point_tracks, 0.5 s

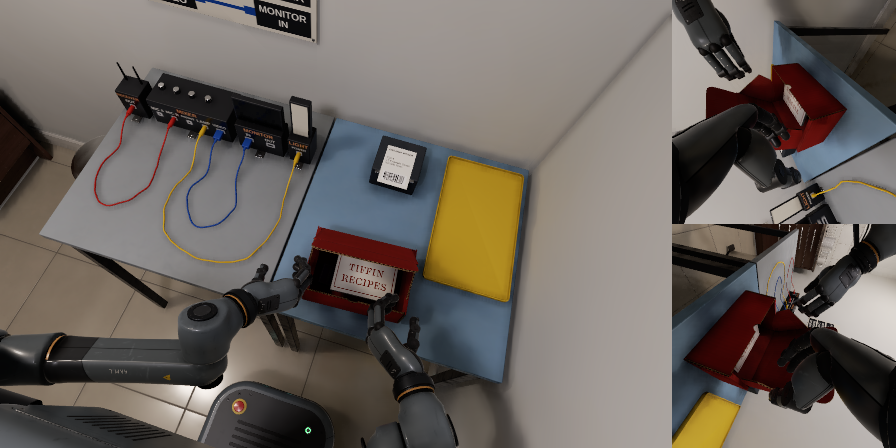R 120 173 771, 42 -51 75, -87 -47 16, 36, tips 17 21 124, 26 73 125, 6 73 125, -15 72 121. L -109 95 813, -5 -48 88, -99 -12 -12, 47, tips 17 -14 124, 26 -78 125, 6 -76 125, -15 -76 121. Base. Camera 950, 4 -42 -91
0: (377.6, 364.4, 0.680)
1: (412.8, 322.9, 0.766)
2: (386.1, 307.7, 0.775)
3: (0.017, 0.021, 0.124)
4: (0.026, 0.073, 0.125)
5: (0.006, 0.073, 0.125)
6: (-0.015, 0.072, 0.121)
10: (275.3, 311.8, 0.708)
11: (262.9, 269.4, 0.809)
12: (296.7, 272.8, 0.817)
13: (0.017, -0.014, 0.124)
14: (0.026, -0.078, 0.125)
15: (0.006, -0.076, 0.125)
16: (-0.015, -0.076, 0.121)
base: (0.000, 0.000, 0.000)

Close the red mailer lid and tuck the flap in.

0: (371.6, 372.8, 0.624)
1: (393.5, 326.5, 0.729)
2: (372.4, 305.4, 0.714)
3: (0.017, 0.020, 0.124)
4: (0.026, 0.074, 0.125)
5: (0.006, 0.074, 0.125)
6: (-0.015, 0.074, 0.121)
10: (274.0, 215.8, 0.743)
11: (258.5, 216.5, 0.859)
12: (296.5, 222.4, 0.865)
13: (0.017, -0.009, 0.124)
14: (0.027, -0.084, 0.125)
15: (0.006, -0.085, 0.125)
16: (-0.016, -0.085, 0.121)
